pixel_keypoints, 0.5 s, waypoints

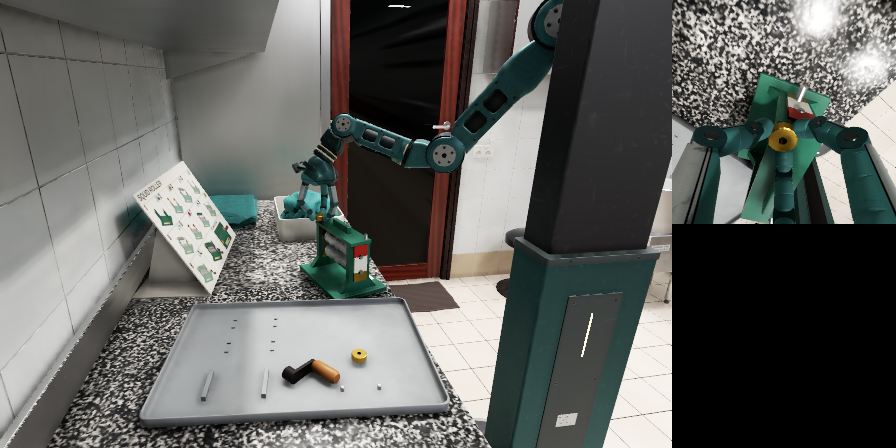R -43 -24 1130, 0 94 33, 95 -10 29, 24, tips 0 -21 152, 16 9 151, -18 10 152. Base. Camera 1358, 1 -94 -33

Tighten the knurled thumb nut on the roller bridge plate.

R483421498478485505488485493t500511495i486492493m515491493 B500500500
